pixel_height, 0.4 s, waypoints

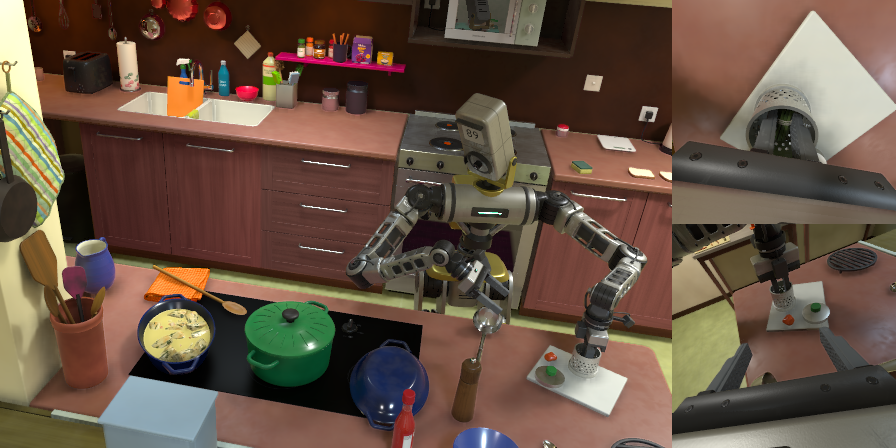R 517 979 1460, 80 47 -38, -42 0 -91, 90. L 744 1086 1349, 0 100 0, -19 0 -98, 19. Base. Camera 1131, 3 46 89, 100 -6 0

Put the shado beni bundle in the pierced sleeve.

R499299152499500500500 L584361036500500500499 B500500500
